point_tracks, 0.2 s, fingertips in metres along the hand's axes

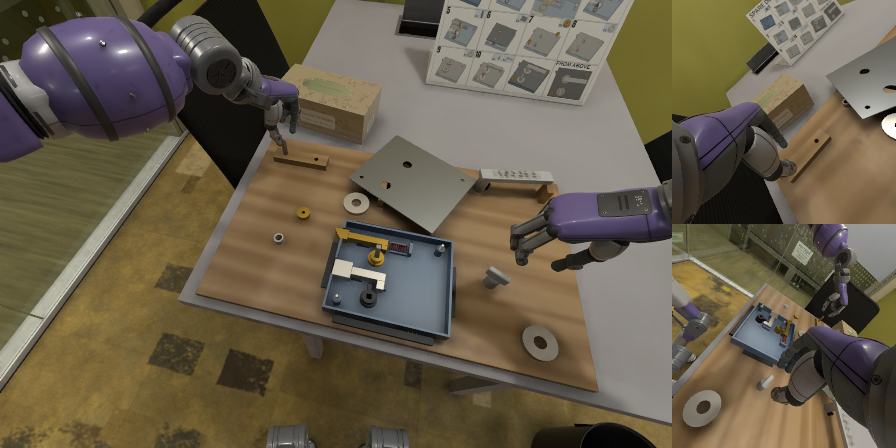R 286 48 414, 0 53 85, -93 -30 18, 31, tips 15 24 125, 24 70 125, 7 70 125, -10 40 66. L -99 -179 590, 0 53 85, -52 72 -45, 14, tips 15 -27 124, 15 -67 126, 6 -43 74, -10 -40 66. Base. Head 0 58. Camera 1246, 0 -53 -85
0: (609.3, 208.6, 0.312)
1: (561.2, 263.9, 0.409)
2: (522.1, 251.9, 0.419)
3 thumb: (0.015, 0.024, 0.125)
4 index: (0.024, 0.070, 0.125)
5 middle: (0.007, 0.070, 0.125)
6 ring: (-0.010, 0.040, 0.066)
10: (274.7, 74.4, 0.489)
11: (279.9, 137.3, 0.583)
12: (290.1, 127.4, 0.598)
13 thumb: (0.015, -0.027, 0.124)
14 index: (0.015, -0.067, 0.126)
15 middle: (0.006, -0.043, 0.074)
16 ring: (-0.010, -0.040, 0.066)
base: (0.000, 0.000, 0.000)
head: (0.002, 1.011)

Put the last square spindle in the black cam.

0: (609.3, 208.6, 0.312)
1: (561.3, 264.0, 0.409)
2: (522.0, 251.9, 0.419)
3 thumb: (0.015, 0.024, 0.124)
5 middle: (0.007, 0.071, 0.125)
6 ring: (-0.010, 0.041, 0.065)
10: (269.7, 73.1, 0.503)
11: (276.2, 134.9, 0.596)
12: (285.2, 124.6, 0.613)
13 thumb: (0.015, -0.026, 0.124)
14 index: (0.015, -0.068, 0.126)
16 ring: (-0.010, -0.041, 0.065)
